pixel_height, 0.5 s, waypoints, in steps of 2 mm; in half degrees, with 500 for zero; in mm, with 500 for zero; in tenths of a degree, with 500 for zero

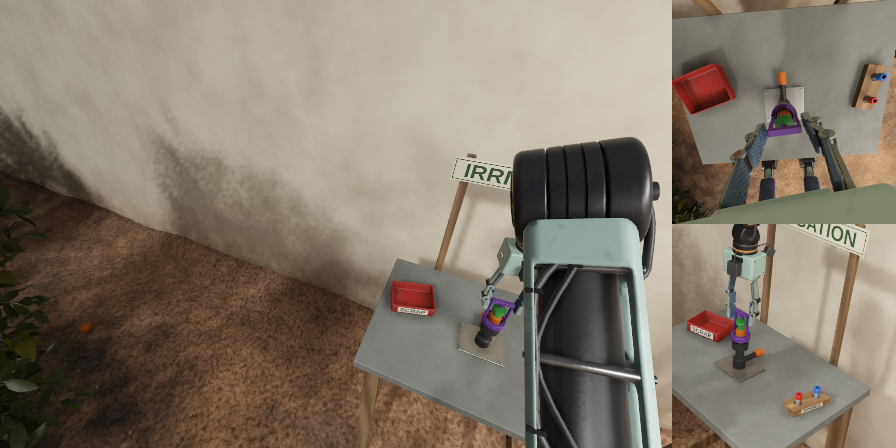R 411 595 458, 0 100 0, 97 0 -24, 61. Base. Camera 1555, 0 61 79, 100 0 0

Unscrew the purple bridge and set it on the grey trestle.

R501302480500514500478
